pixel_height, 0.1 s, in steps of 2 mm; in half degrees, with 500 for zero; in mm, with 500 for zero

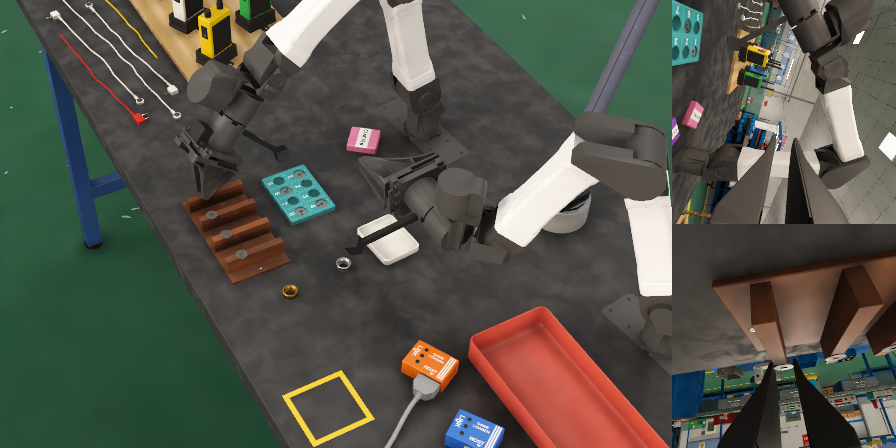R -209 1314 1363, -56 75 -35, 53 0 -85, 18. L 56 1180 1281, -48 -4 87, -8 -99 -9, 16. Camera 2207, 1 71 70, 100 -1 0

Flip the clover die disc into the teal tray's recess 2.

R208181458498489503499 L364165513
